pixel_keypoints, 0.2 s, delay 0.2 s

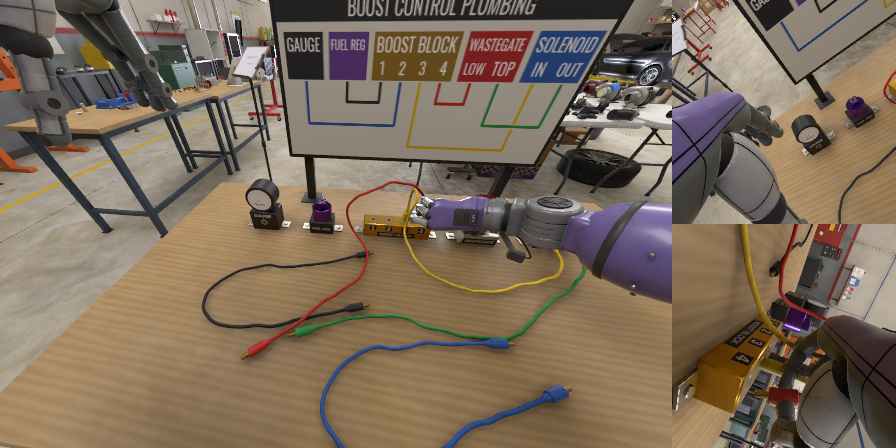R 203 -37 531, -22 -33 92, -97 15 -18, 1, tips 16 35 107, 22 56 108, 7 45 62, -10 43 56. L -202 -106 210, 0 78 63, -10 63 -77, 96, tips 15 12 123, 21 -106 124, 4 -106 125, -13 -107 122. Base. Camera 1229, 0 -78 -63

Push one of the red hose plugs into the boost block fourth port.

R620499503585476502580476503t503513494i499488493m500500500r500501499 L164084501 B500500500
